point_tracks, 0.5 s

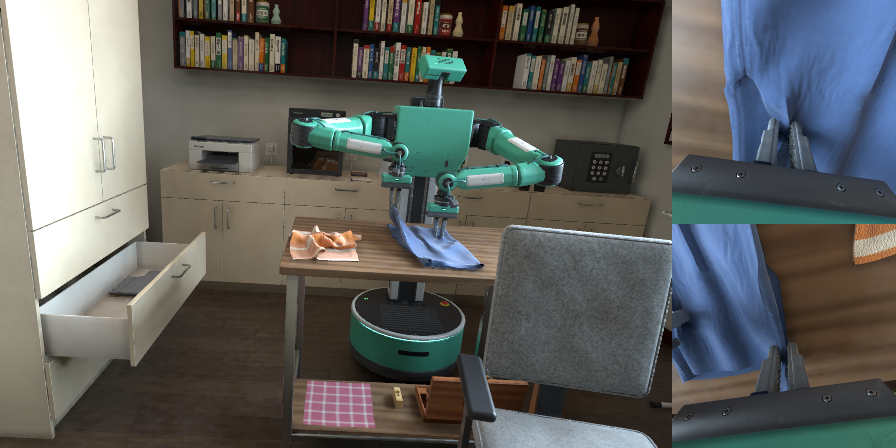R 225 -71 1716, -6 97 25, -100 -7 0, 9. L 395 42 1690, -7 96 26, -100 -7 -1, 13. Base. Camera 909, 6 -96 -26
0: (395.7, 174.2, 1.685)
1: (396.4, 205.0, 1.716)
2: (388.9, 204.5, 1.716)
10: (441.8, 203.4, 1.660)
11: (433.4, 233.6, 1.690)
12: (442.1, 234.1, 1.691)
base: (0.000, 0.000, 0.000)

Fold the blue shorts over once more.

0: (395.7, 174.1, 1.685)
1: (396.1, 204.9, 1.716)
2: (389.2, 204.4, 1.716)
10: (441.4, 203.6, 1.660)
11: (434.0, 233.8, 1.691)
12: (440.8, 234.2, 1.691)
